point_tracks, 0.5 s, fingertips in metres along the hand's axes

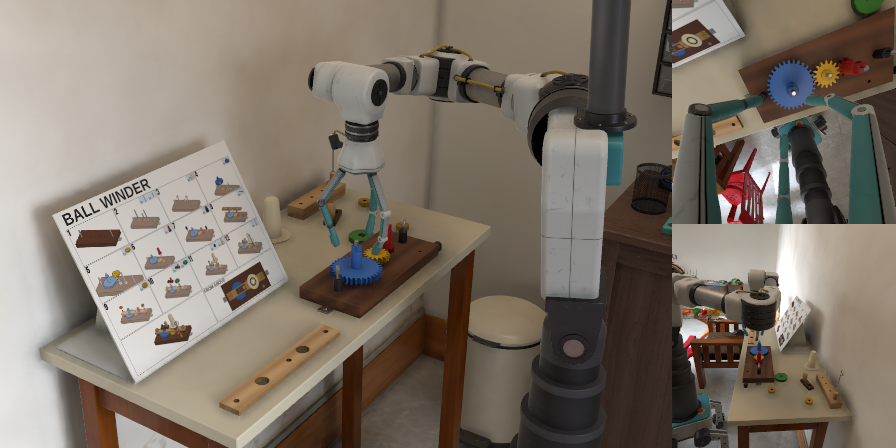R 45 29 1692, 0 90 43, 99 -5 11, 75, tips 0 -44 200, 38 22 200, -38 22 199. Base. Camera 869, 1 -90 -43
0: (360.0, 179.1, 1.641)
1: (333.7, 239.9, 1.687)
2: (384.4, 237.3, 1.697)
3 thumb: (0.000, -0.044, 0.200)
4 index: (0.038, 0.022, 0.200)
5 middle: (-0.038, 0.022, 0.199)
base: (0.000, 0.000, 0.000)

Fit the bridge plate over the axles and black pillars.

0: (318.0, 225.0, 1.516)
1: (292.2, 283.0, 1.582)
2: (344.0, 292.9, 1.552)
